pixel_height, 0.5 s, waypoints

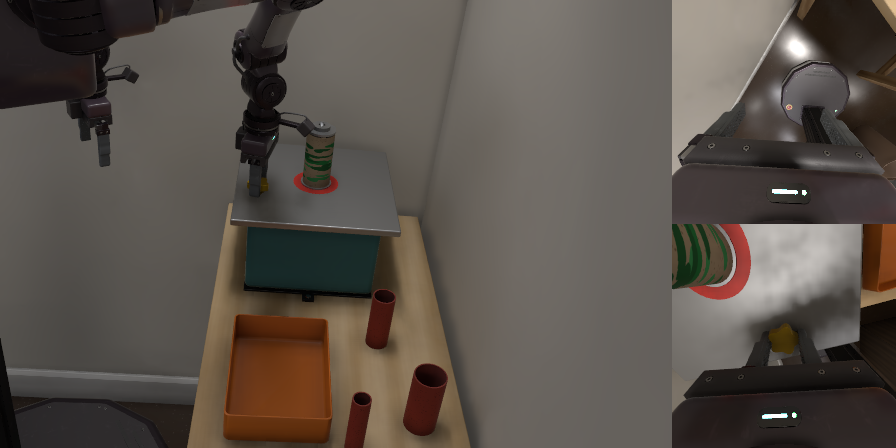R -75 734 1237, 0 100 0, -17 0 -99, 38. L -422 746 1348, 0 100 0, 55 0 -83, 110. Base. Camera 939, 6 55 84, 99 -11 0

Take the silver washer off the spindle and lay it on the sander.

R257182209500500500517 L094146192500500500500 B500500500
